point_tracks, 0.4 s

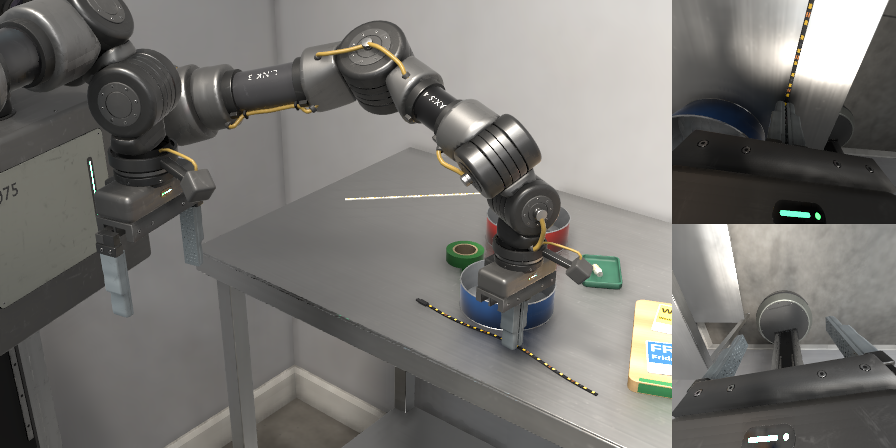R -190 58 974, 3 90 44, -48 40 -78, 110. L 242 156 1241, 2 89 45, -75 31 -58, 1. Camera 719, -3 -90 -44
0: (145.3, 174.6, 0.921)
1: (194.9, 251.3, 1.025)
2: (118.2, 305.3, 0.924)
10: (517.4, 260.1, 1.187)
11: (506.5, 339.6, 1.235)
12: (516.3, 333.8, 1.247)

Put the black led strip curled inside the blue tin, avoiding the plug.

0: (144.7, 174.5, 0.921)
1: (194.5, 251.2, 1.025)
2: (117.6, 305.2, 0.924)
10: (522.0, 214.3, 1.164)
11: (511.0, 297.5, 1.211)
12: (521.7, 291.4, 1.224)
